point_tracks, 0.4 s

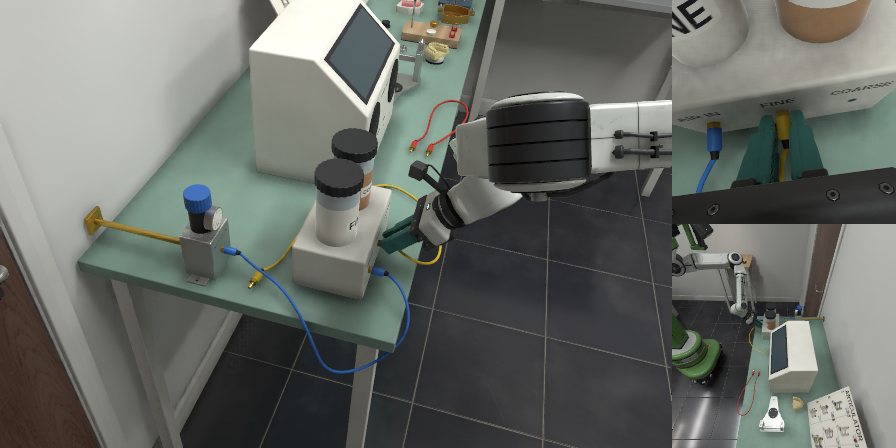R 99 31 1058, -68 40 61, 28 -63 72, 16. Base. Camera 1644, 4 -74 -67
0: (442.6, 212.6, 0.984)
1: (387.6, 246.4, 1.045)
2: (391.8, 233.5, 1.070)
base: (0.000, 0.000, 0.000)

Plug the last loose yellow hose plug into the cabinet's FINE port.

0: (443.9, 212.9, 0.983)
1: (388.3, 248.1, 1.041)
2: (393.4, 232.3, 1.073)
